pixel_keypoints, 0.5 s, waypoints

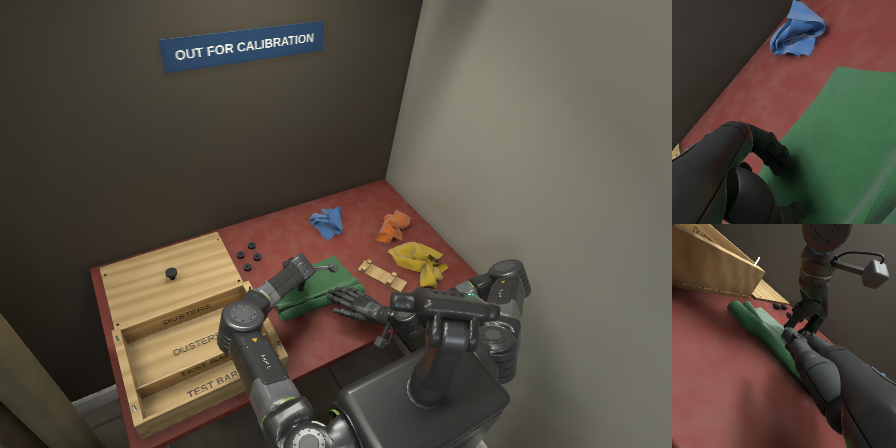R 44 304 1367, -41 50 76, -69 -71 10, 30, tips 55 103 75, 27 144 97, 4 153 102, -17 144 97, -40 123 85. L -121 194 1449, -9 71 69, 16 70 -70, 35, tips 15 -22 124, 24 -72 125, 6 -72 125, -10 -40 66, -21 -39 60. Base. Camera 2026, 9 -71 -69

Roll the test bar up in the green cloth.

R530622500519652500506631501t500500499i500499500r500500500l500500499 L464552503464595506462579501t500500500i500500500m500501500r500500499l500500500
